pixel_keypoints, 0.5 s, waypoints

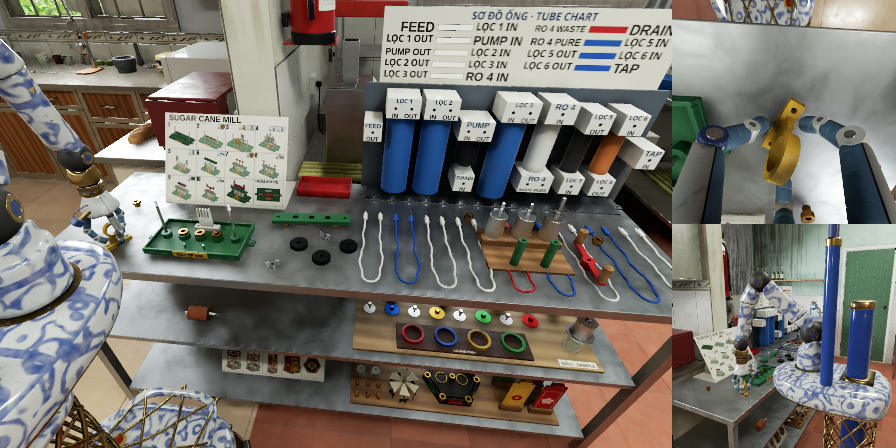R -642 35 997, 0 80 60, -84 -33 44, 39, tips 0 -28 147, 24 14 147, -24 14 146. Base. Camera 649, 0 -80 -59

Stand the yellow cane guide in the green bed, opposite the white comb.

R263465500283521504276513497t500510500i491495500m505497500 B500500500
